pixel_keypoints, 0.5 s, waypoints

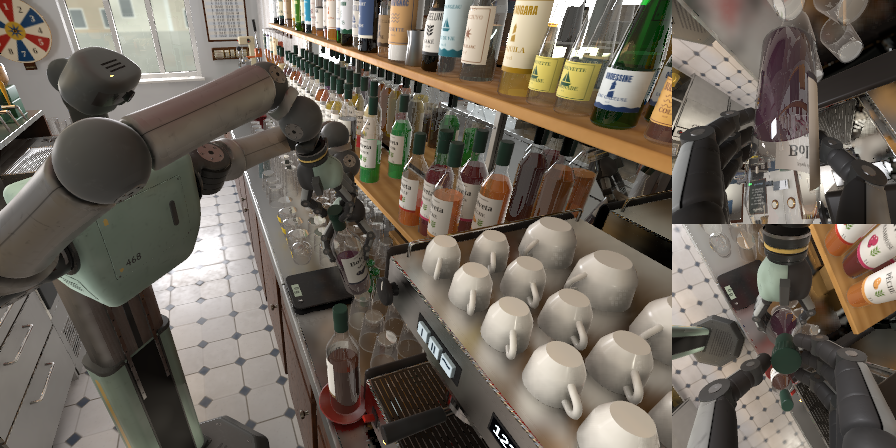R -6 -32 826, 24 64 73, 97 -15 -19, 33, tips 0 -24 145, 23 19 146, 0 27 147, -23 19 146. L 33 78 953, 4 99 -11, 96 -6 -26, 62, tips 0 41 144, 23 -38 146, 0 -38 146, -23 -38 146. Camera 850, 0 -86 -52

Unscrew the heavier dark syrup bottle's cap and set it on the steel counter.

R481415500486479499506474500t500500500i500492501m500499500r500490500 L510472499525542501500544497t500466490i500521496m500521496r500521496
